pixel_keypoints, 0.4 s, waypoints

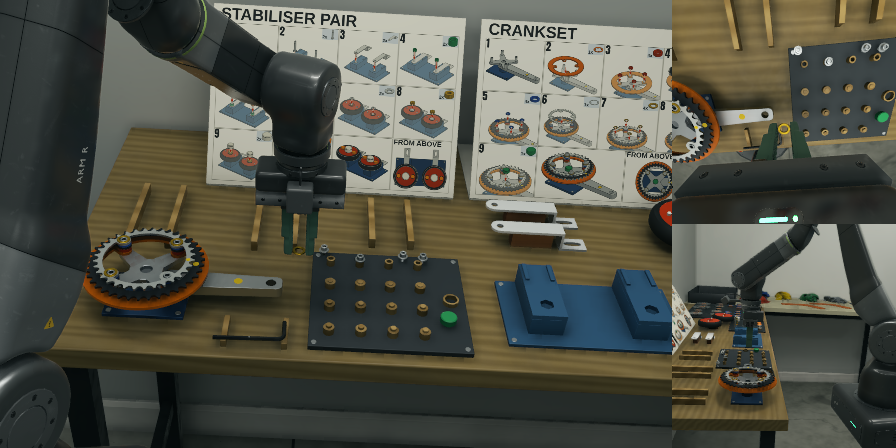R -49 26 1071, -5 82 57, 100 5 2, 17. Base. Camera 737, 5 -82 -57

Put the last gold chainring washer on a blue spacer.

R362421476353538477378540477 B500500500
